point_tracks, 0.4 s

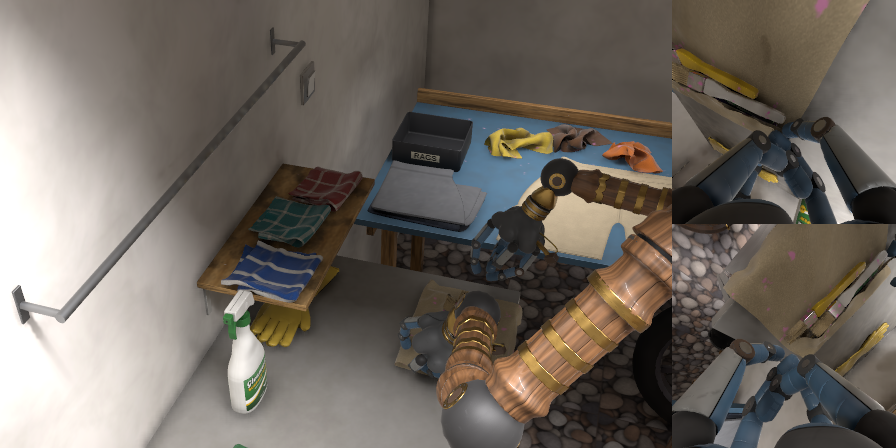R 348 111 1927, -48 75 45, -85 -53 -2, 13, tips 0 -12 175, -25 0 113, 0 20 179, 15 0 152. L 180 289 1750, -27 45 85, 61 77 -21, 37, tips 0 10 175, -25 0 113, 0 -47 179, 15 0 152. Base. Camera 2206, -1 -81 -59
0: (515.5, 232.3, 1.874)
1: (491.4, 274.9, 1.928)
2: (479.5, 267.3, 1.927)
3: (0.000, -0.012, 0.175)
4: (-0.025, 0.000, 0.113)
5: (0.000, 0.020, 0.179)
6: (0.015, 0.000, 0.152)
10: (442.5, 341.7, 1.648)
11: (429.3, 371.5, 1.744)
12: (412.3, 349.7, 1.756)
13: (0.000, 0.010, 0.175)
14: (-0.025, 0.000, 0.113)
15: (0.000, -0.047, 0.179)
16: (0.015, 0.000, 0.152)
base: (0.000, 0.000, 0.000)

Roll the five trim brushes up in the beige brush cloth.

0: (515.5, 232.4, 1.874)
1: (491.4, 274.9, 1.928)
2: (479.4, 267.4, 1.927)
4: (-0.026, 0.000, 0.114)
6: (0.017, 0.000, 0.150)
10: (439.3, 339.4, 1.649)
11: (426.3, 369.3, 1.745)
12: (409.3, 347.5, 1.757)
14: (-0.026, 0.000, 0.113)
15: (0.000, -0.046, 0.179)
16: (0.017, 0.000, 0.150)
